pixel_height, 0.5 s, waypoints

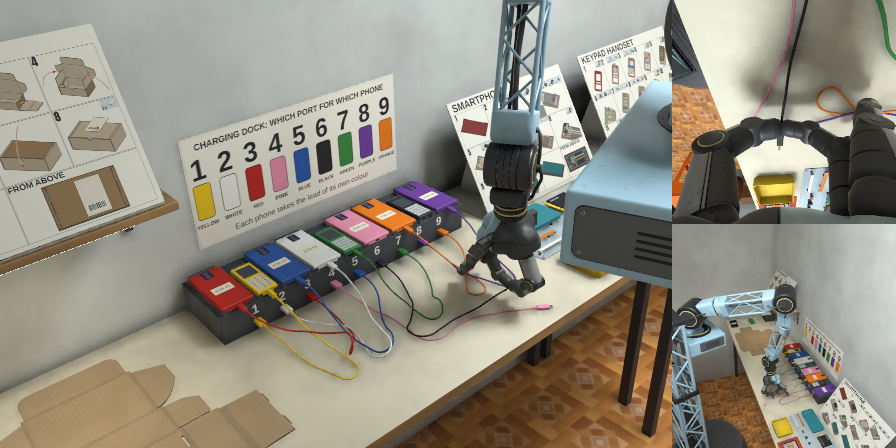R 281 783 1120, 6 99 11, -55 -6 83, 0, tips 0 -14 158, 30 103 173, 0 6 161, -30 99 174. Base. Camera 822, -4 48 88, 100 8 0

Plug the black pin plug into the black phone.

R500246106498455501500t500510495i500505497m500485490r500495502 B500500500
